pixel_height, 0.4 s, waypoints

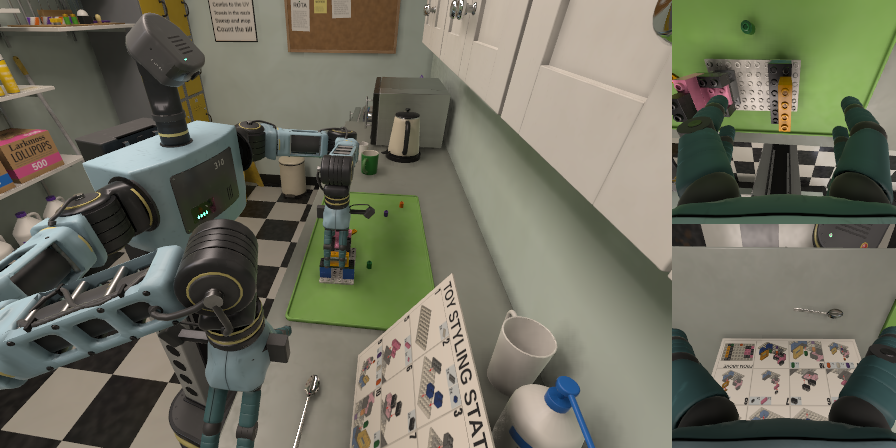R -105 414 223, 0 100 0, 12 0 99, 112, tips 19 -95 113, 19 94 113, -19 94 113, -19 -94 113. L 2 518 674, 0 100 3, -10 3 -99, 112, tips 19 66 131, 19 -64 131, -19 -65 131, -19 65 132. Base. Camera 636, 0 55 83, 100 0 0

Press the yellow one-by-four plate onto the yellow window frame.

R254395222500500500500i500500500m500500500r500500500 L336242125500498500478t500487500i500513500m500512500r500489500 B500500500
